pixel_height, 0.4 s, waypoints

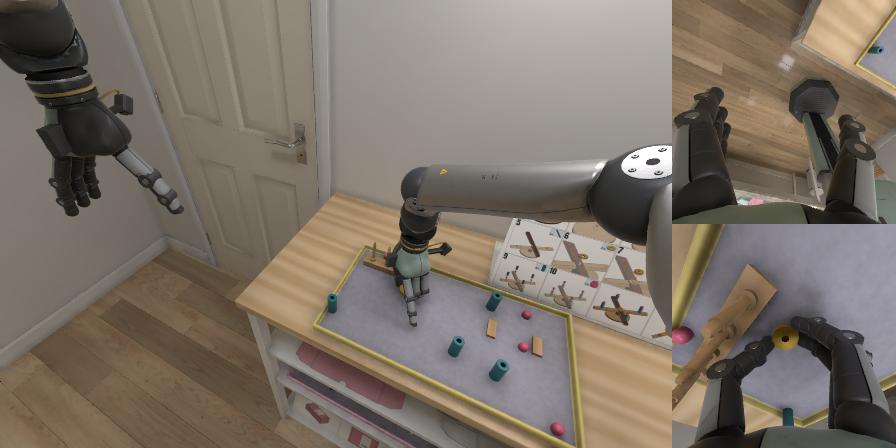R 165 590 466, 0 100 0, 30 0 -95, 23, tips 0 -19 144, 23 16 145, 0 21 146, -23 93 137. L -316 260 369, 0 100 0, 99 0 -11, 126, tips 0 76 145, 23 -74 147, 0 -74 147, -23 -74 147. Base. Camera 615, 0 64 77, 100 0 0

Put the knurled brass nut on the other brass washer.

R409276065500500500485t500505499i500497500m500493498r500491505 L126200354500500500500 B500500500
